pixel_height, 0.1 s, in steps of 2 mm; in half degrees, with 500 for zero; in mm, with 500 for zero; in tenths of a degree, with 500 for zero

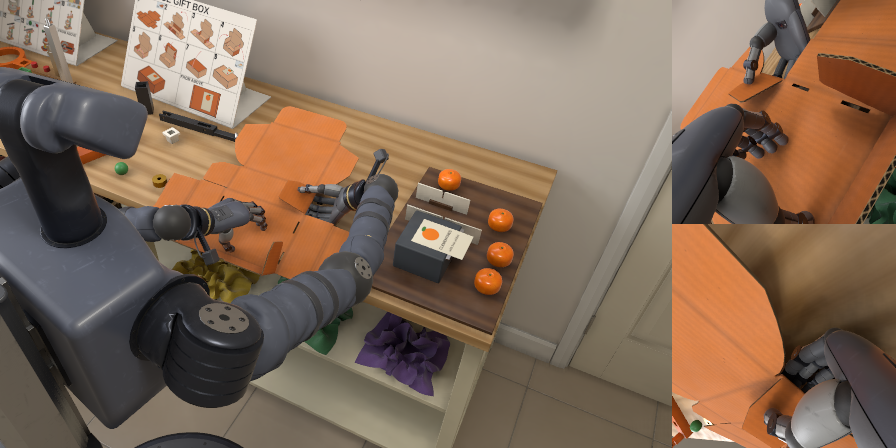R -53 950 1068, -95 5 30, 14 94 30, 19, tips 15 29 123, 21 61 124, 4 64 125, -12 68 121, -27 62 109. L -183 993 970, 17 93 34, -77 34 -54, 70, tips 15 -4 124, 21 -89 125, 4 -88 125, -12 -90 122, -28 -92 108. Base. Camera 1815, 1 70 71, 100 -2 0

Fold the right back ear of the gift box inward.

R304194431500500500496t500503500i500499500m500499500r500500500l500499500 L246236408501500500499t500498501m500500500r500500500l500501500 B500500500
